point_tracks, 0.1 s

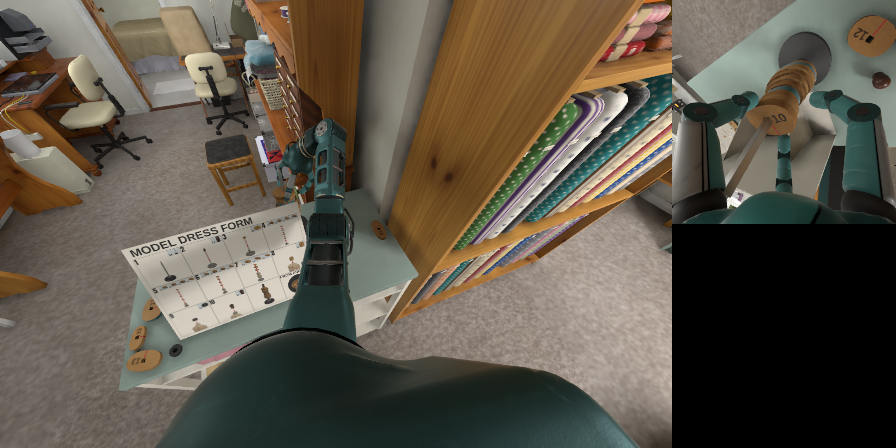R -150 -112 736, -35 68 64, 78 59 -20, 68, tips 0 -42 152, 37 21 152, -37 21 152. Base. Head -24 52. Camera 1492, 0 -61 -79
0: (298.4, 157.2, 0.659)
1: (279.5, 181.5, 0.745)
2: (299.4, 196.6, 0.727)
3: (0.000, -0.042, 0.152)
4: (0.037, 0.021, 0.152)
5: (-0.037, 0.021, 0.152)
base: (0.000, 0.000, 0.000)
head: (-0.421, 0.910)

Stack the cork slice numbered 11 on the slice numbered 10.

0: (298.3, 156.3, 0.656)
1: (279.0, 180.5, 0.743)
2: (299.6, 196.3, 0.724)
3: (0.000, -0.044, 0.152)
4: (0.039, 0.022, 0.152)
5: (-0.039, 0.022, 0.152)
